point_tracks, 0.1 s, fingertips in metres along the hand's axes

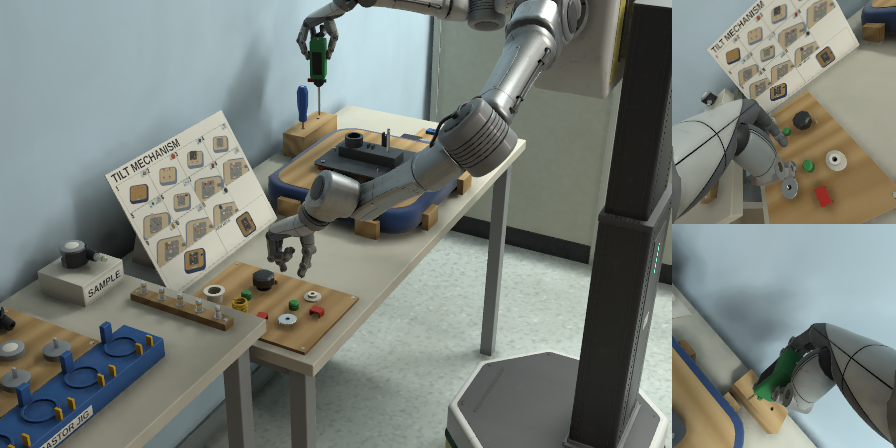R -48 -461 2590, -1 89 45, -98 -10 16, 35, tips 15 25 133, 27 76 135, 7 77 135, -11 47 60. L -90 91 1966, 1 88 48, 88 22 -43, 15, tips 15 -29 134, 16 -72 135, 7 -47 80, -11 -43 71. Base. Camera 1116, 0 -88 -48
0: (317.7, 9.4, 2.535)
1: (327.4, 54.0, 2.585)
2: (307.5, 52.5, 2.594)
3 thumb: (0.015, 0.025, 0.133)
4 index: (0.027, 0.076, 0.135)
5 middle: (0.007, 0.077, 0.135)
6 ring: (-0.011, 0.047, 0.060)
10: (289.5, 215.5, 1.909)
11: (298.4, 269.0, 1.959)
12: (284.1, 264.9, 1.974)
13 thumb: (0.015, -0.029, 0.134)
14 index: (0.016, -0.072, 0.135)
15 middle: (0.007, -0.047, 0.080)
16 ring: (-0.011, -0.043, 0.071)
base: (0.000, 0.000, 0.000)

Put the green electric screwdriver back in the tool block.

0: (317.3, 5.2, 2.565)
1: (323.7, 49.4, 2.615)
2: (310.2, 47.6, 2.627)
3 thumb: (0.020, 0.073, 0.110)
4 index: (0.023, 0.050, 0.126)
5 middle: (0.006, 0.053, 0.125)
10: (289.5, 215.6, 1.909)
11: (298.5, 269.1, 1.959)
12: (284.0, 264.9, 1.974)
14 index: (0.017, -0.072, 0.135)
15 middle: (0.006, -0.047, 0.080)
16 ring: (-0.011, -0.043, 0.072)
